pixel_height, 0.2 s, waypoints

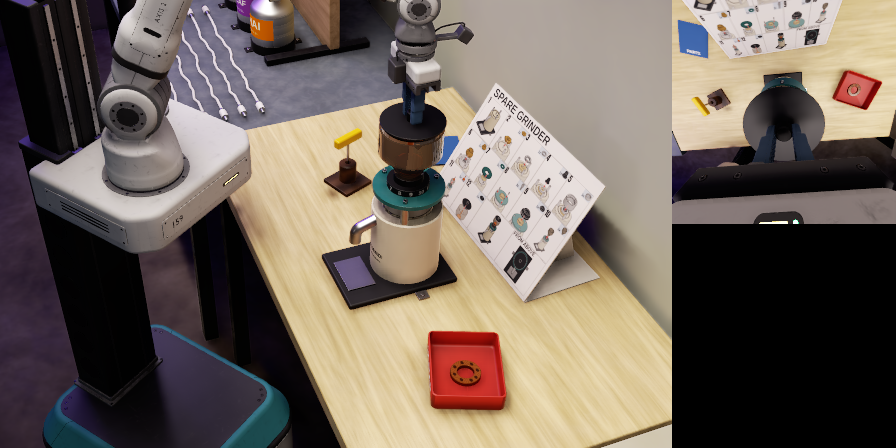R 138 970 1458, 1 100 0, 36 0 -93, 22. Base. Camera 1343, 0 64 76, 100 0 0

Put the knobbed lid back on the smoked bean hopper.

R411113369500500500496 B500500500
